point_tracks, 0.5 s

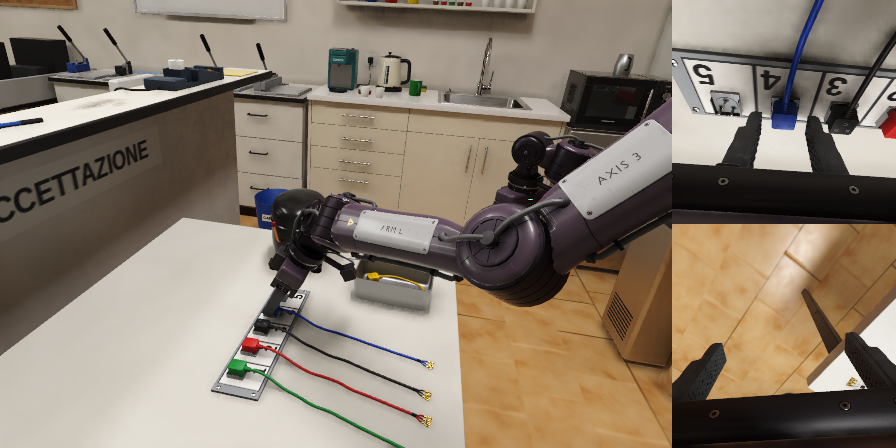R 395 34 982, -4 90 43, -88 17 -45, 110. L -121 151 843, -50 74 46, -21 41 -89, 40. Camera 537, 5 -90 -43
0: (521.8, 188.4, 0.931)
1: (529.0, 232.9, 1.011)
2: (489.1, 243.6, 0.953)
10: (300.8, 257.5, 0.788)
11: (267.0, 310.0, 0.816)
12: (277.4, 292.4, 0.869)

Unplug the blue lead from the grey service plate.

0: (521.9, 188.3, 0.930)
1: (529.2, 232.9, 1.011)
2: (489.2, 243.6, 0.952)
10: (300.3, 259.6, 0.790)
11: (266.5, 311.8, 0.818)
12: (276.9, 294.0, 0.872)
